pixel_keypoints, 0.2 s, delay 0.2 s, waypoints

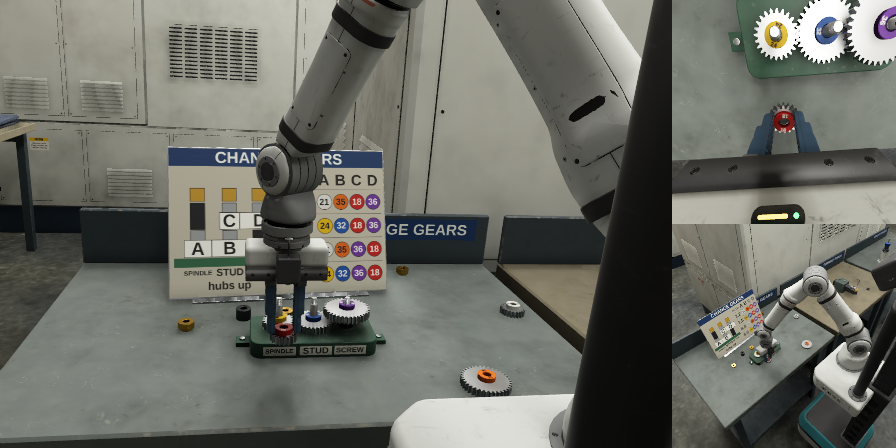R -74 141 804, -6 96 28, 98 1 17, 25. Base. Camera 1306, 6 -96 -28

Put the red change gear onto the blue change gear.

R460481522445599522469599520 B500500500
